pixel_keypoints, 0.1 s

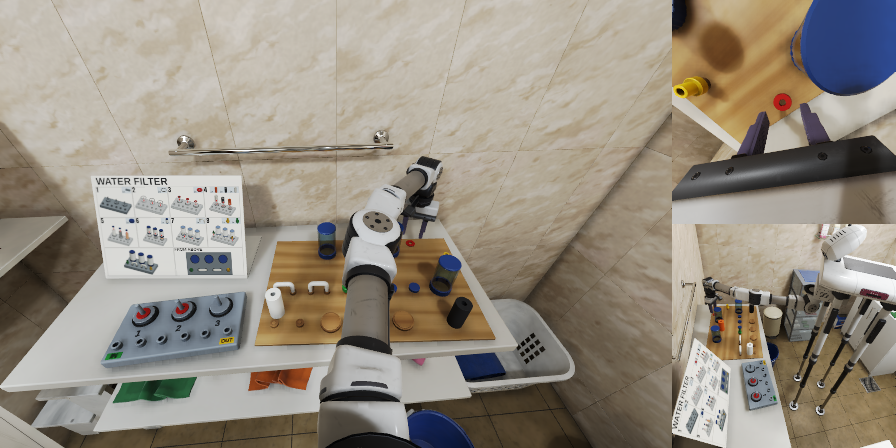R 252 27 848, 0 79 61, -93 -23 29, 44. Base. Head 20 39. Camera 1433, 0 -78 -63

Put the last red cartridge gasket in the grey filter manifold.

R581471511584519511564512511 B500500500
